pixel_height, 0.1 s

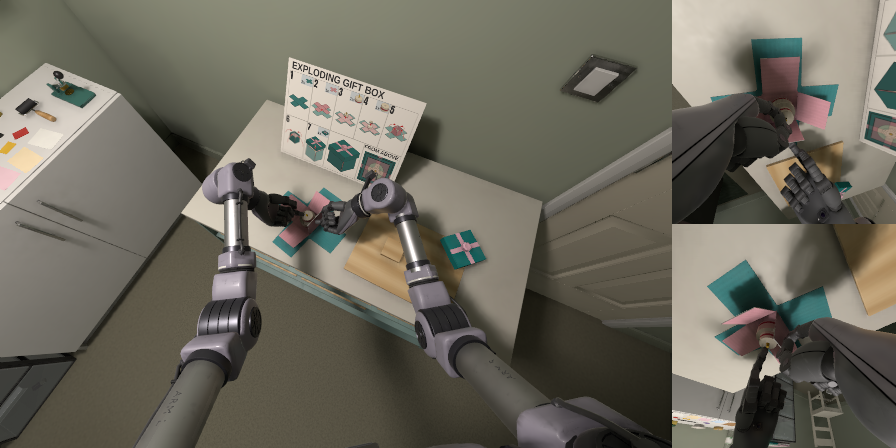R -61 689 319, -98 11 17, 6 96 -28, 0, tips 32 78 95, 26 110 121, 5 40 64, -11 37 59, -27 37 55. L -97 693 326, 98 17 -7, 17 -98 -2, 0, tips 33 -78 94, 26 -110 122, 5 -40 64, -11 -37 59, -27 -36 54. Base. Head -10 68. Camera 804, 0 93 38, 100 0 0

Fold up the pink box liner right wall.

R311209114501500502500t500500501i500500500m500500500r500500500l500500500 L301209108499500500500t501500500i501487493m500500500r500500500l500500500 B500500500
